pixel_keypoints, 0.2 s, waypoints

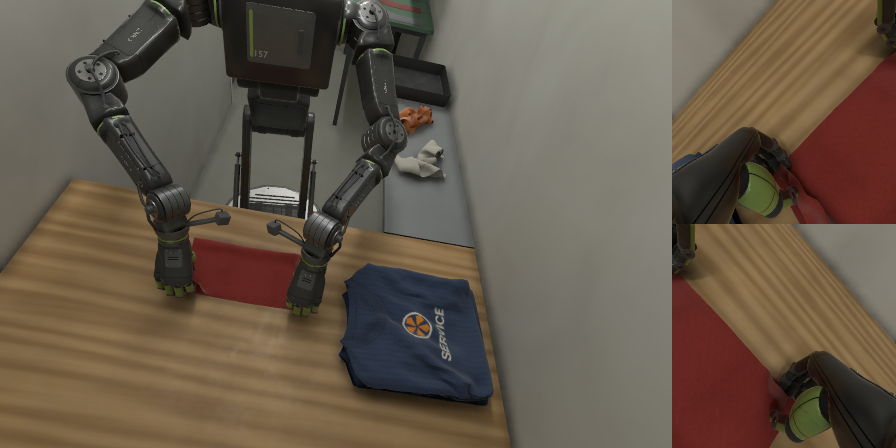R -347 127 837, -19 36 91, 6 93 -36, 25, tips 15 27 125, 21 66 126, 4 67 125, -13 67 121, -28 69 109. L -90 173 858, -9 38 92, 30 -87 39, 24, tips 15 -27 125, 21 -66 125, 4 -66 126, -13 -67 122, -28 -69 109. Base. Camera 827, 17 -59 -79

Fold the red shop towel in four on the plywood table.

R343558491354566490353589493t500500500i500500500m500500500r500500500l500500500 L462587491466593490460615493t500500500i500500500m500500500r501500500l500500500 B500500500
